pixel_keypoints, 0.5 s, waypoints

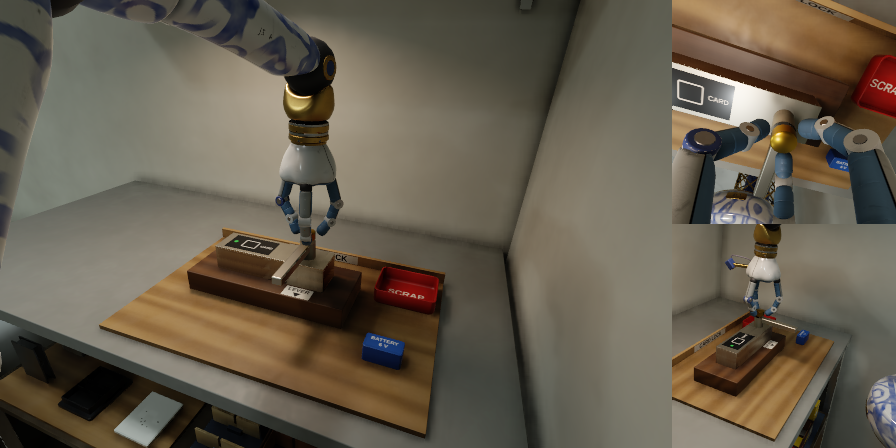R -47 10 589, -4 90 43, 85 25 -46, 31, tips 0 -24 146, 21 12 146, -21 12 147. Camera 411, 4 -90 -43

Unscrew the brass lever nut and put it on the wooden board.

R472404499473499514470518483t500500500i499500500m500500500
